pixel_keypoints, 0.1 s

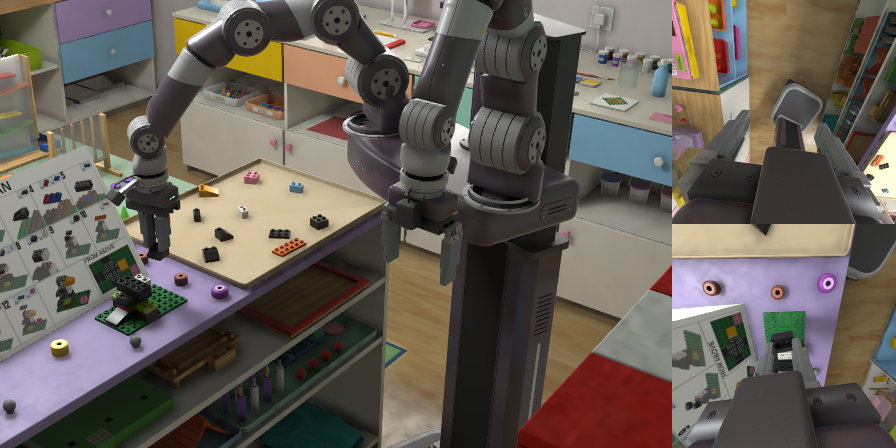R -353 35 1872, 0 89 46, 89 21 -41, 24. L 126 60 1433, -1 89 45, -76 -30 57, 94. Base. Camera 1777, 1 -89 -45

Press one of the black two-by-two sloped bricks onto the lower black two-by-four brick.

R296452477295532477308538478 L586450500 B500500500
